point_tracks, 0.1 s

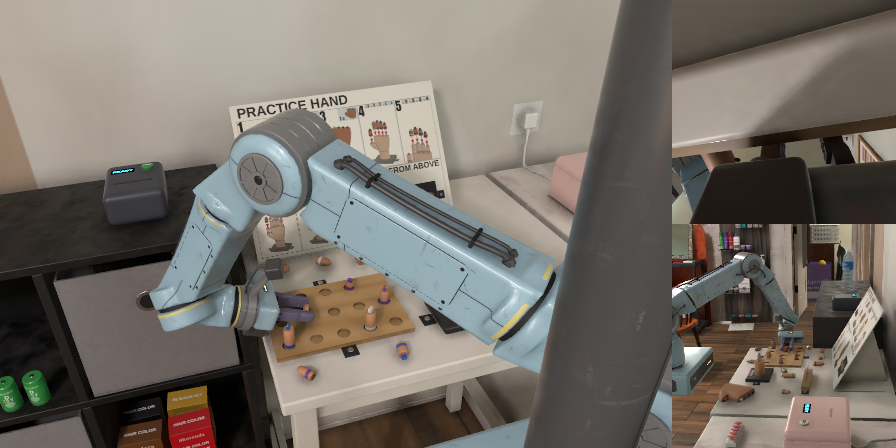R -50 145 900, 90 17 41, -28 -50 82, 26. Base. Camera 608, -3 -86 -51
0: (231.7, 304.9, 0.851)
1: (307.4, 322.1, 0.881)
2: (300.7, 304.1, 0.919)
base: (0.000, 0.000, 0.000)

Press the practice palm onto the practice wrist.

0: (231.7, 305.5, 0.849)
1: (307.6, 322.7, 0.879)
2: (300.9, 304.6, 0.917)
